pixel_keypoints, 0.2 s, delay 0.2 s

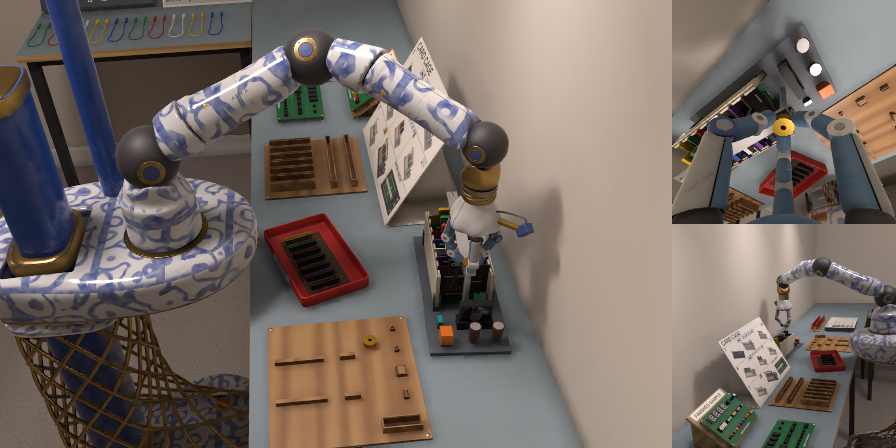R 243 69 1274, 2 78 63, -90 28 -32, 21, tips 0 -19 146, 15 10 146, -16 9 146. Base. Camera 1003, -3 -78 -63

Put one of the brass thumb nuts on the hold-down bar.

R638478501643550501621562500t500495500i504501500m497502500 B500500500
